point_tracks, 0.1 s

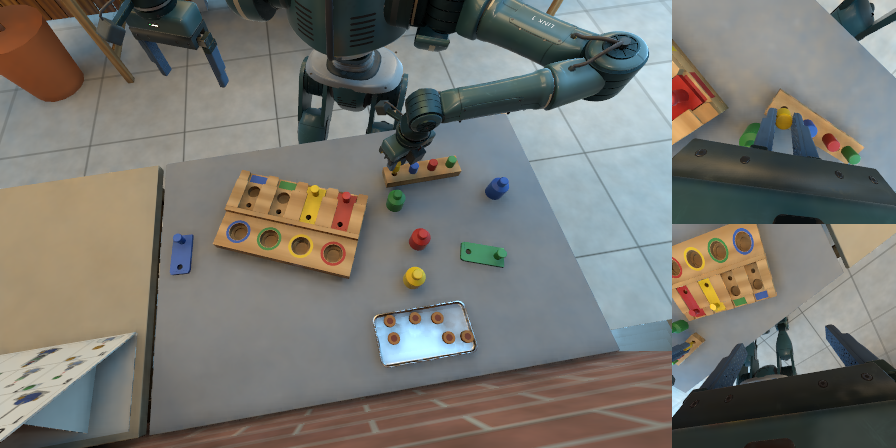R -266 -281 574, 3 39 92, -96 -24 13, 110. L 150 -152 767, -5 27 96, 86 -49 18, 22. Base. Camera 728, -3 -39 -92
0: (155.5, 4.8, 0.463)
1: (223.8, 78.1, 0.565)
2: (160.9, 65.7, 0.582)
10: (409.1, 135.7, 0.651)
11: (402.3, 158.0, 0.771)
12: (388.5, 165.5, 0.763)
base: (0.000, 0.000, 0.000)

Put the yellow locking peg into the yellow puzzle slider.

0: (155.5, 5.1, 0.464)
1: (223.7, 78.4, 0.566)
2: (160.9, 65.9, 0.583)
10: (400.4, 133.4, 0.622)
11: (393.4, 157.6, 0.741)
12: (381.8, 164.0, 0.735)
